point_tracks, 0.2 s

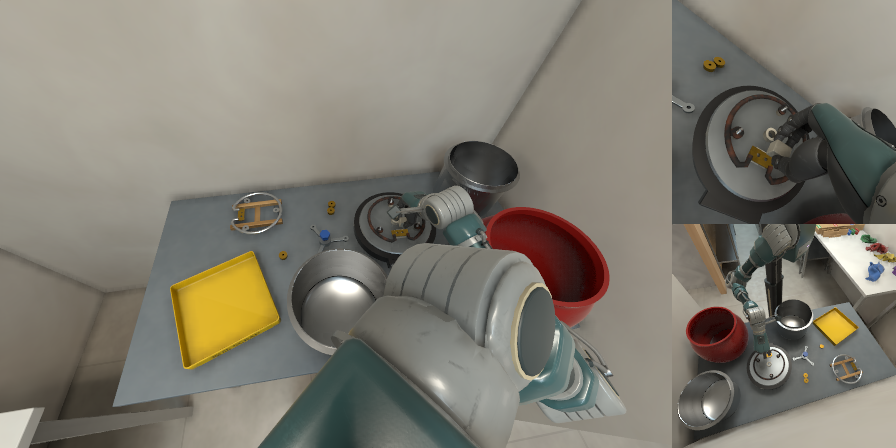R 201 -10 722, 1 56 83, -10 -83 55, 13, tips 15 34 124, 25 62 125, 4 62 125, -10 42 56, -22 42 51. Base. Head -48 56. Camera 733, 0 -56 -83
0: (415.0, 192.5, 0.622)
1: (405.6, 224.4, 0.712)
2: (402.7, 215.1, 0.731)
3: (0.015, 0.034, 0.124)
4: (0.025, 0.062, 0.125)
5: (0.004, 0.062, 0.125)
6: (-0.010, 0.042, 0.056)
7: (-0.022, 0.042, 0.051)
base: (0.000, 0.000, 0.000)
head: (-0.838, 0.976)

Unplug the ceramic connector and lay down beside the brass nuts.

0: (411.8, 180.3, 0.601)
1: (401.9, 213.0, 0.695)
2: (400.2, 207.3, 0.706)
3: (0.021, 0.074, 0.101)
4: (0.020, 0.041, 0.116)
5: (0.005, 0.041, 0.114)
6: (-0.011, 0.043, 0.056)
head: (-0.837, 0.976)
